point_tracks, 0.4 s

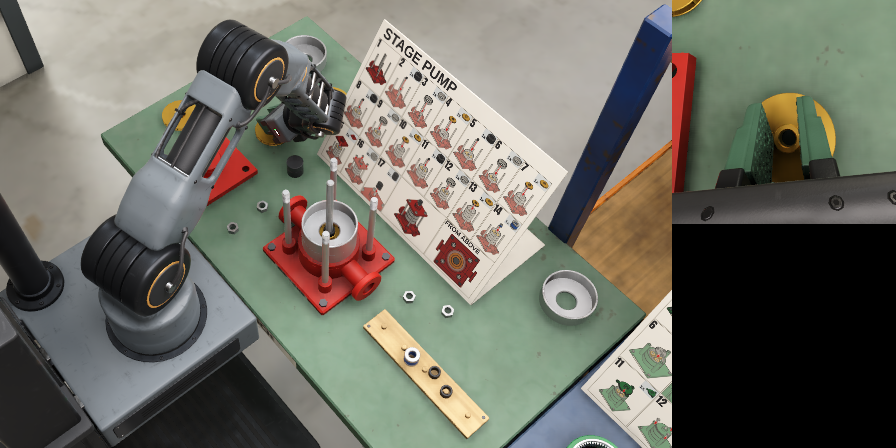R -126 -202 1569, -56 -2 83, 64 -65 42, 22. Base. Camera 1254, 2 -53 -85
0: (302.8, 113.7, 1.470)
1: (262.9, 125.6, 1.560)
2: (277.3, 112.8, 1.577)
base: (0.000, 0.000, 0.000)

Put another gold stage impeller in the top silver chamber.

0: (303.7, 109.0, 1.446)
1: (264.3, 120.2, 1.538)
2: (277.1, 109.0, 1.553)
